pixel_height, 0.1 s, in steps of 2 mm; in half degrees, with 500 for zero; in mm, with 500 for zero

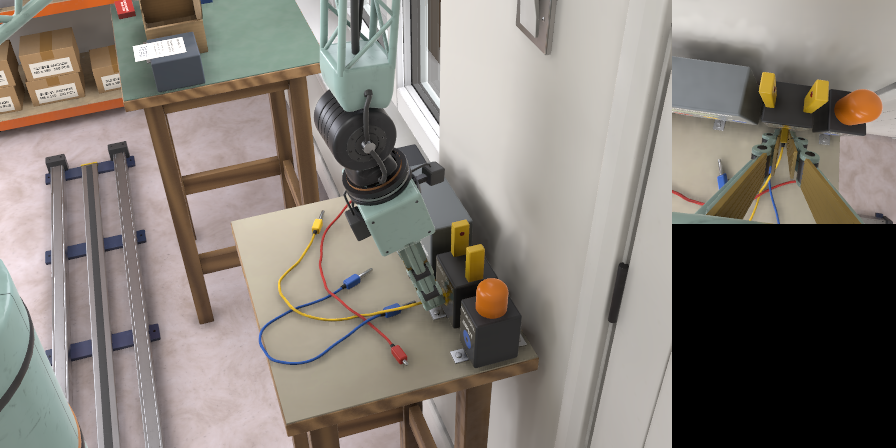R 76 901 896, 28 96 8, 26 0 -96, 13. Camera 1758, -5 65 76, 100 7 0

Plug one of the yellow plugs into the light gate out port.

R427290429500500500523
